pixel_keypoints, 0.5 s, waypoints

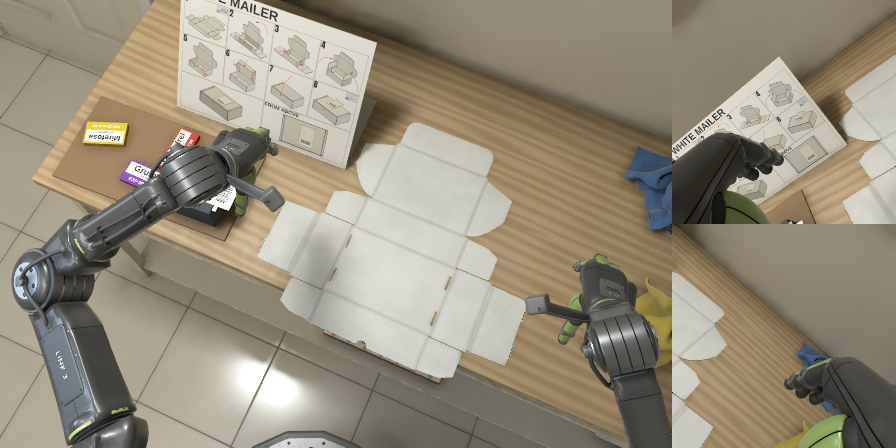R 363 119 965, 0 37 93, 37 -86 35, 96, tips 15 -12 123, 21 106 124, 4 106 125, -13 107 122, -28 104 102. L -129 -72 1017, 0 37 93, -37 86 -35, 96, tips 15 12 123, 21 -106 124, 4 -106 125, -13 -107 122, -28 -104 102. Base. Camera 2058, 0 -37 -93

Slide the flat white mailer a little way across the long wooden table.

R766584496726670497744567497 L409379496403479497433390497 B547485498
